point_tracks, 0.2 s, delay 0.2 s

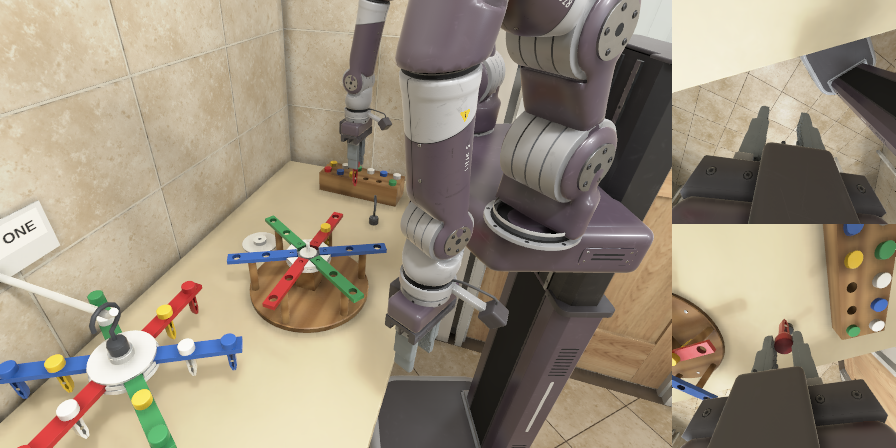R 56 -174 1107, 0 82 57, 48 -50 72, 23. L 115 186 579, 0 82 57, 72 -39 57, 38. Base. Camera 1465, 1 -83 -56
0: (356.3, 119.3, 1.039)
1: (351.4, 163.8, 1.091)
2: (358.2, 158.0, 1.122)
10: (423.9, 290.0, 0.511)
11: (425.0, 338.5, 0.596)
12: (401.2, 361.2, 0.563)
base: (0.000, 0.000, 0.000)

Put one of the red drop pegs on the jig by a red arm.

0: (343.7, 128.4, 0.942)
1: (343.4, 175.3, 1.001)
2: (342.0, 171.8, 1.017)
10: (424.2, 290.2, 0.511)
11: (425.1, 338.6, 0.596)
12: (401.3, 361.3, 0.563)
